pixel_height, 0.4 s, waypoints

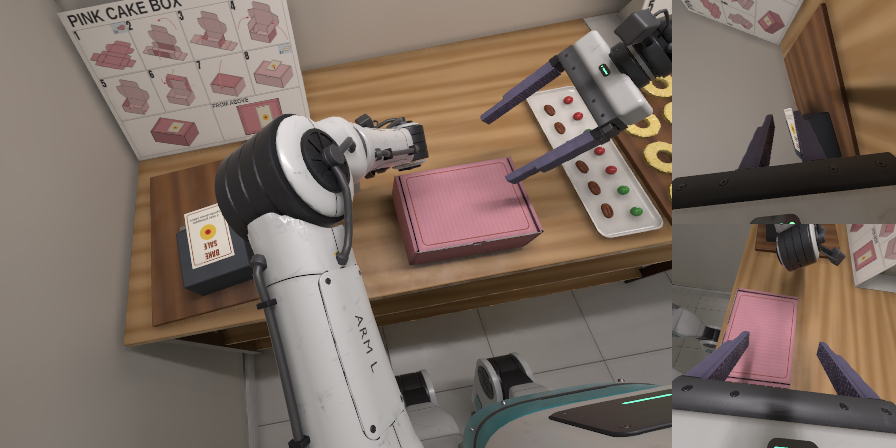R 239 460 334, -62 78 -9, -15 -1 99, 110. L -171 498 302, -95 30 -4, 30 95 -6, 32. Base. Camera 627, -7 91 40, 100 8 0

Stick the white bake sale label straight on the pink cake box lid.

R502144166 L245193096506482519500 B500500500
